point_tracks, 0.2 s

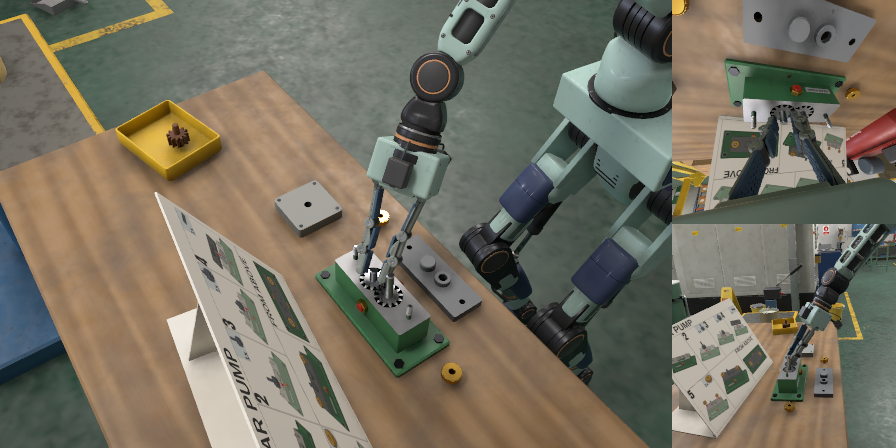R 60 59 951, -28 92 28, 87 37 -33, 23. Camera 840, -1 -67 -75
0: (400.3, 186.9, 0.917)
1: (362.5, 257.2, 0.958)
2: (388.4, 268.4, 0.944)

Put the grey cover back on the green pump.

0: (404.5, 175.3, 0.910)
1: (365.6, 246.1, 0.953)
2: (393.6, 258.1, 0.937)
